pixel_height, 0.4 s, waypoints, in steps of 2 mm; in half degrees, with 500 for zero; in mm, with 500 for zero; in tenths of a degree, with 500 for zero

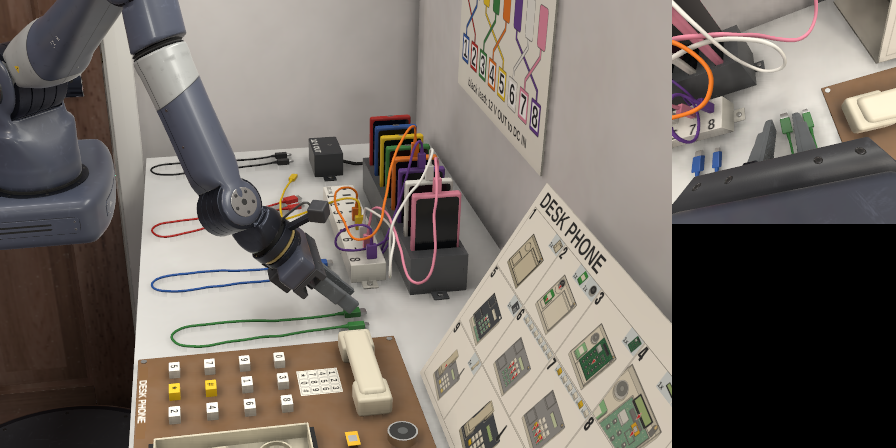R 8 702 1184, 70 70 12, 17 1 -99, 26. Base. Camera 1535, 0 44 90, 100 1 0

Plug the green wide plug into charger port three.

R345306408500500500501 B500500500
